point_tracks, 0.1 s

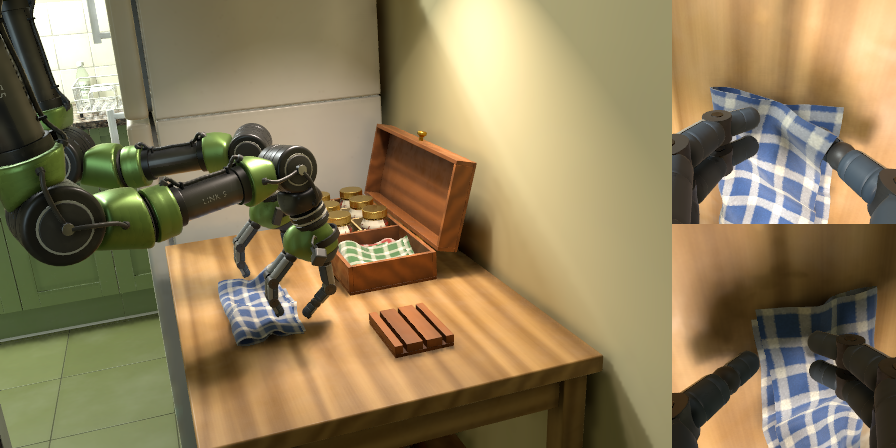R -70 136 1106, -26 94 22, -92 -17 -35, 34, tips 0 -26 146, 12 25 147, -12 25 147. L -146 86 1270, -26 94 22, 92 18 34, 34, tips 0 26 146, 12 -25 147, -12 -25 147. Base. Camera 522, -7 -94 -33
0: (311.1, 237.6, 1.079)
1: (308.0, 307.5, 1.115)
2: (277.0, 303.1, 1.096)
3: (0.000, -0.026, 0.146)
4: (0.012, 0.025, 0.147)
5: (-0.012, 0.025, 0.147)
10: (273.4, 208.4, 1.243)
11: (271.7, 270.2, 1.279)
12: (244.3, 265.8, 1.260)
13: (0.000, 0.026, 0.146)
14: (0.012, -0.025, 0.147)
15: (-0.012, -0.025, 0.147)
base: (0.000, 0.000, 0.000)

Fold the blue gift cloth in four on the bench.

0: (312.8, 229.5, 1.076)
1: (313.7, 299.4, 1.114)
2: (282.4, 296.6, 1.096)
3: (0.000, -0.027, 0.146)
4: (0.012, 0.026, 0.147)
10: (276.9, 203.4, 1.242)
11: (277.5, 265.2, 1.279)
12: (249.9, 261.8, 1.261)
